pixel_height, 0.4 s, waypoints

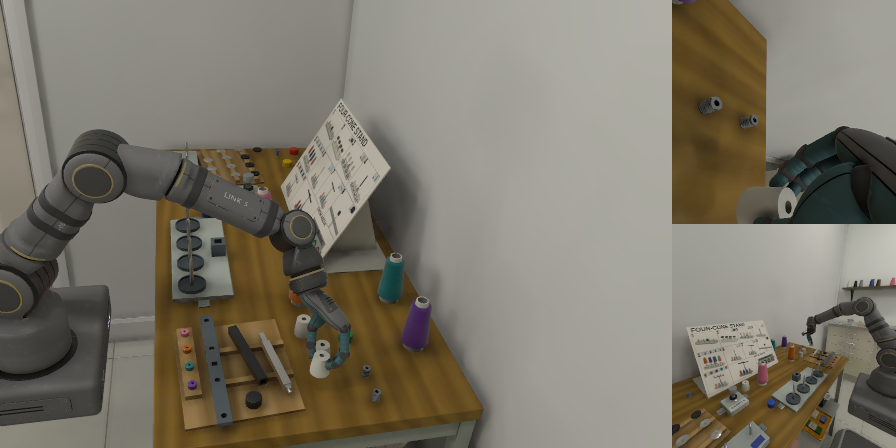R 45 705 752, -17 94 -30, 87 0 -50, 23, tips 13 22 104, 18 58 105, 4 58 105. Base. Camera 780, 5 51 86, 100 -10 0

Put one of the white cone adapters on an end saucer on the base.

R281307116500493501485t501515496i500489497m500496498 B500500500
